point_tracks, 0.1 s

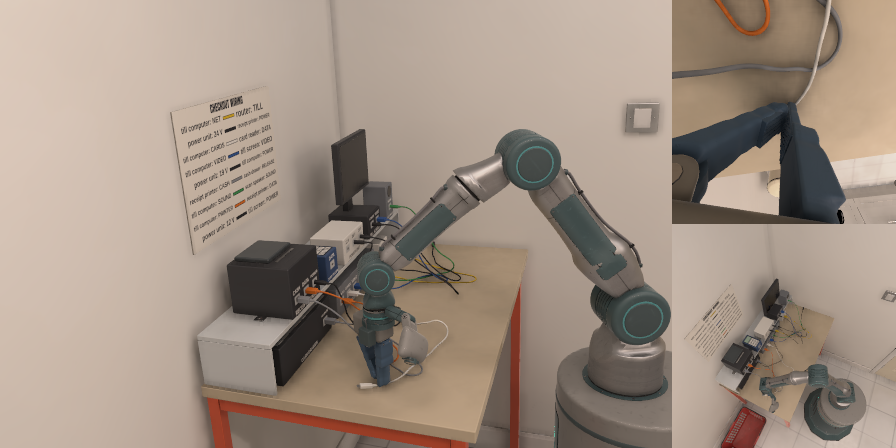R 100 337 1384, 7 95 31, 64 19 -74, 0. Base. Camera 1594, -8 -95 -31
0: (378.0, 328.0, 1.347)
1: (377.7, 375.6, 1.391)
2: (384.1, 379.0, 1.376)
base: (0.000, 0.000, 0.000)

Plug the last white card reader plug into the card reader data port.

0: (390.8, 330.7, 1.336)
1: (390.2, 378.7, 1.380)
2: (397.6, 381.6, 1.367)
